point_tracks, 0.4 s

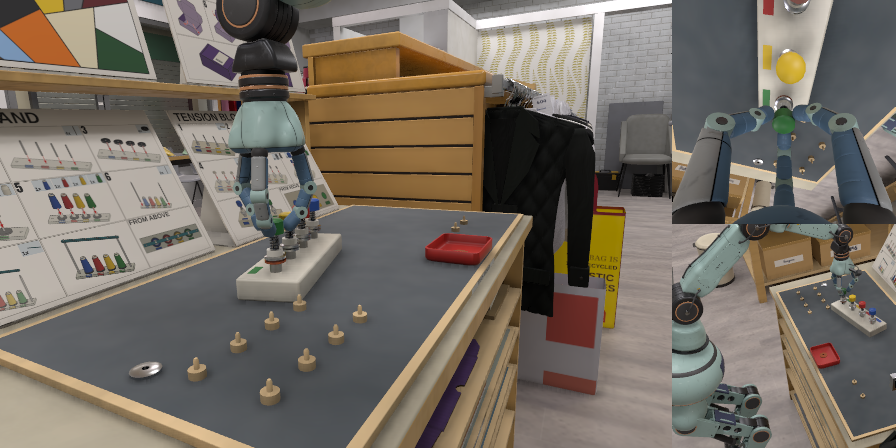R -81 -3 579, 4 98 21, 80 9 -59, 26, tips 0 -22 146, 18 9 146, -18 11 146. Base. Camera 221, -4 -98 -21
0: (265.6, 125.1, 0.554)
1: (259.3, 219.2, 0.592)
2: (285.4, 222.5, 0.565)
3: (0.000, -0.022, 0.146)
4: (0.018, 0.009, 0.146)
5: (-0.018, 0.011, 0.146)
base: (0.000, 0.000, 0.000)

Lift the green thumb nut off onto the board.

0: (265.8, 125.4, 0.554)
1: (265.5, 218.0, 0.600)
2: (279.0, 224.4, 0.557)
3: (0.000, -0.023, 0.147)
4: (0.020, 0.011, 0.146)
5: (-0.019, 0.012, 0.146)
